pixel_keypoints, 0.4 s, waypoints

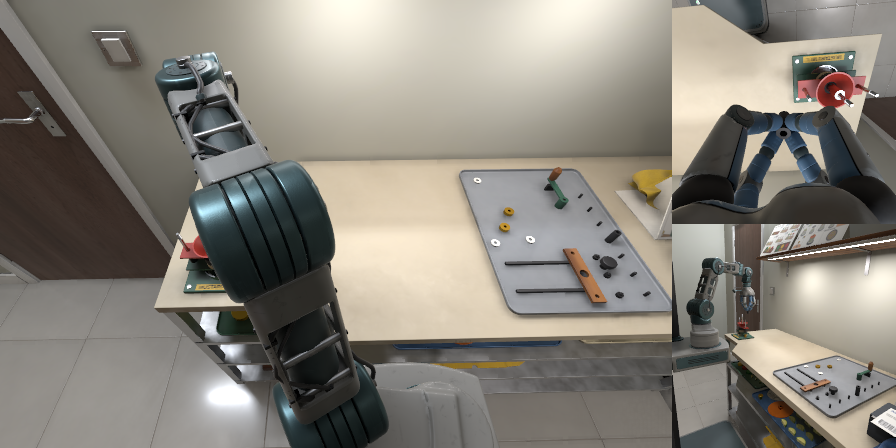R -184 -40 649, 1 58 81, -67 -60 44, 11, tips 0 -16 156, 15 0 157, 0 14 156, -15 0 156. Base. Head -3 52. Camera 734, 0 -62 -78

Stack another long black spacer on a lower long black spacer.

R312414513342481515337473507t500508496i482499490m500484492r518499489 B500500500 E500500
